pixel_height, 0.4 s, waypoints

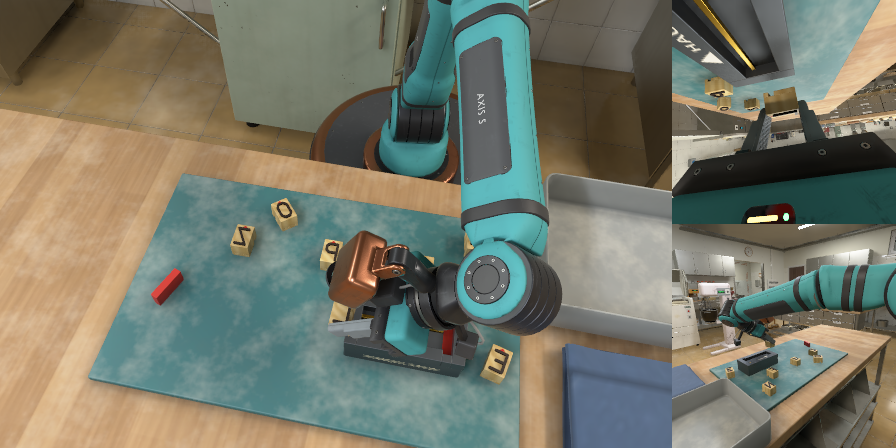R 14 637 305, -73 66 20, -23 5 -97, 39. Camera 745, 0 82 57, 100 -1 0

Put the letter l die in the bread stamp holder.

R379306100501497499490
